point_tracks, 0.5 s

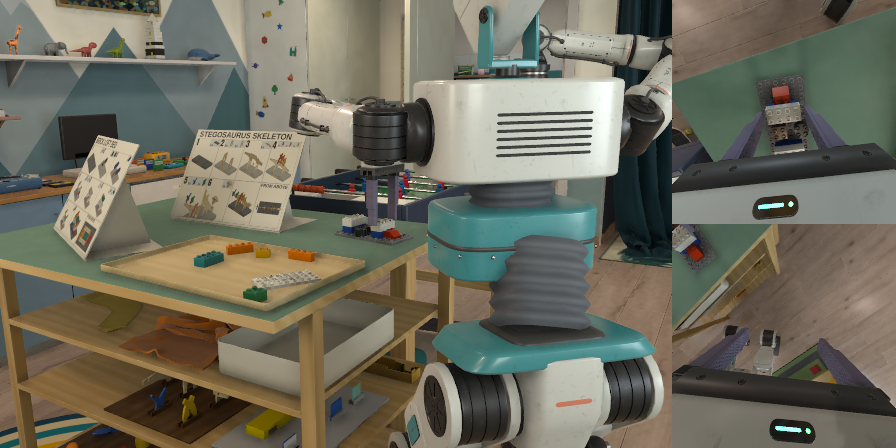R 458 -169 1478, 1 98 22, 98 -6 18, 128. L 122 -15 1633, 1 98 21, -65 17 -74, 74. Base. Camera 394, -2 -98 -22
0: (531.6, 99.7, 1.452)
1: (499.6, 152.6, 1.465)
2: (557.6, 150.4, 1.491)
10: (381.8, 171.5, 1.607)
11: (370.6, 220.2, 1.598)
12: (392.2, 214.4, 1.668)
base: (0.000, 0.000, 0.000)

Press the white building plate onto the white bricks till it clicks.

0: (531.7, 99.8, 1.452)
1: (499.6, 152.7, 1.465)
2: (557.7, 150.5, 1.491)
10: (366.4, 162.4, 1.531)
11: (357.4, 214.2, 1.514)
12: (375.5, 207.0, 1.599)
